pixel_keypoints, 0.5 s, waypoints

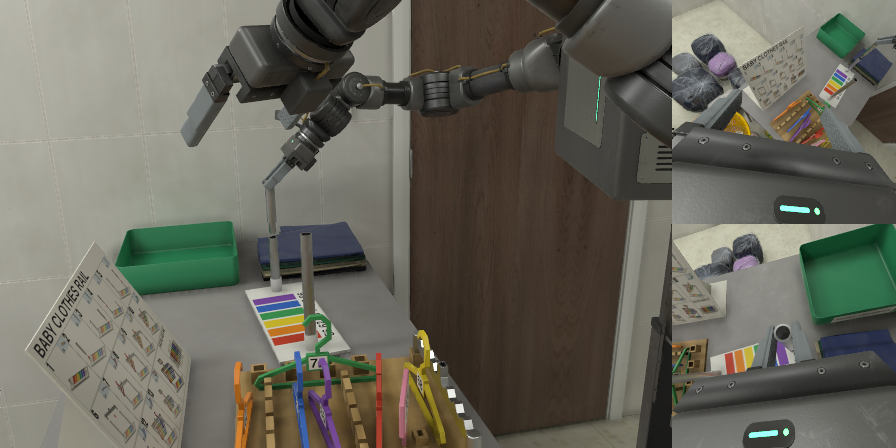R -154 -94 1464, -68 73 7, -22 -29 93, 21. L -92 -101 640, -52 47 72, 71 -24 67, 110. Base. Camera 1472, -3 -95 -30

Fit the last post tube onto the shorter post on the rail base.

R468392503434452510433449496 L465230500 B500500500
